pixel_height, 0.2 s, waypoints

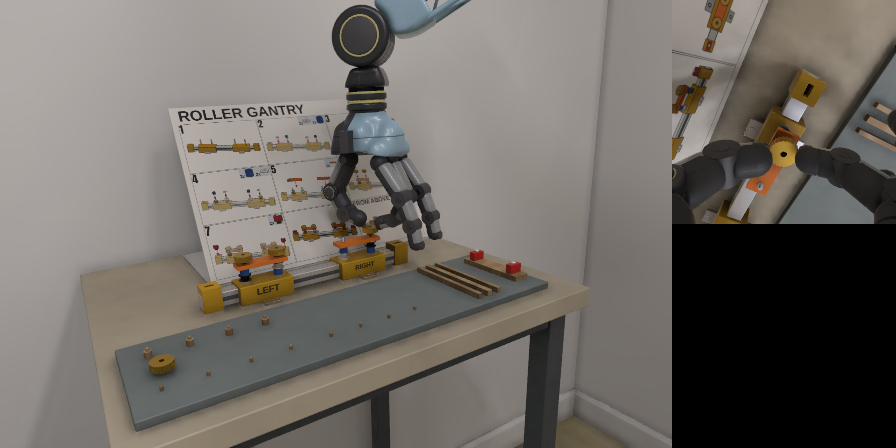R 45 200 739, 0 100 -1, 81 -1 -59, 17, tips 0 -21 158, 30 95 176, 0 19 161, -30 95 176. Camera 272, -1 26 97, 100 5 0

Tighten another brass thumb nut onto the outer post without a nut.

R370225071500542500485t500505498i500500500m500491495r500500500
